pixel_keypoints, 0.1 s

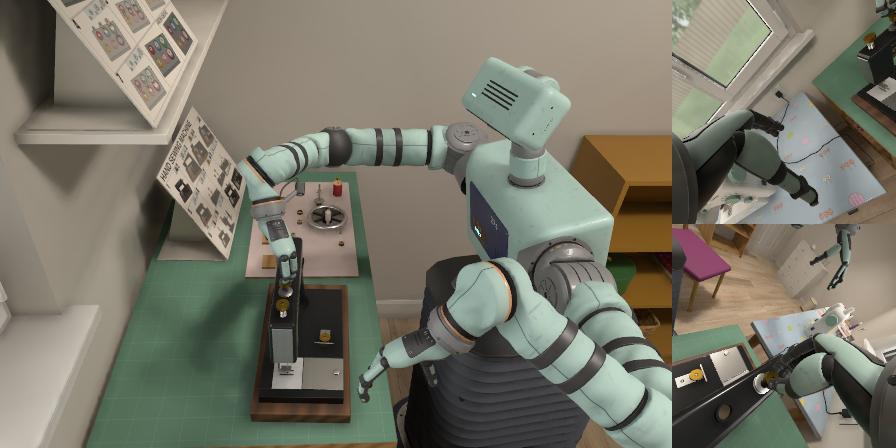R -97 97 1035, -3 80 59, 37 56 -74, 6, tips 13 30 105, 20 49 105, 5 49 106. L 88 225 752, -3 80 59, 98 -9 16, 81, tips 13 10 103, 18 -89 104, 3 -90 105. Base. Camera 966, 3 -81 -59

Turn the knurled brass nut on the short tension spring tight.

R447501502446571497452579505t500500499i500500500m500500500 L571651500 B500500500
